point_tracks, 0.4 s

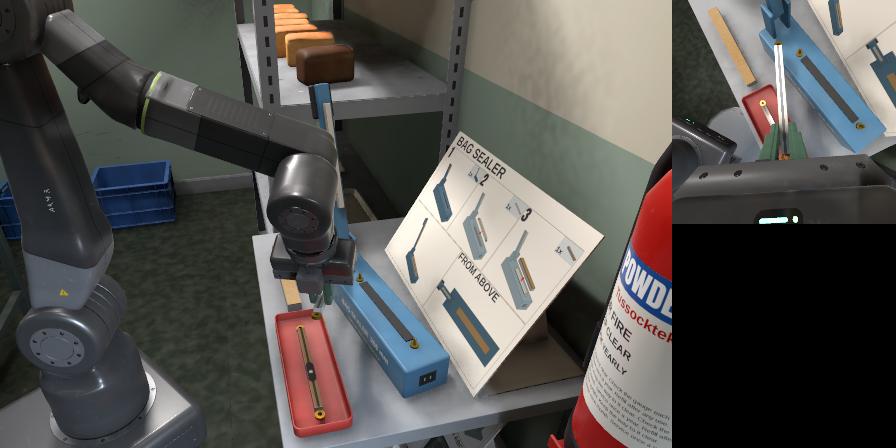R -22 108 762, 7 62 78, 99 7 -15, 12. Camera 609, -1 -87 -50
0: (311.6, 248.2, 0.668)
1: (310.1, 292.9, 0.764)
2: (330.5, 294.8, 0.759)

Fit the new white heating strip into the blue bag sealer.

0: (372.1, 254.6, 0.672)
1: (357.6, 294.9, 0.770)
2: (370.4, 293.8, 0.772)
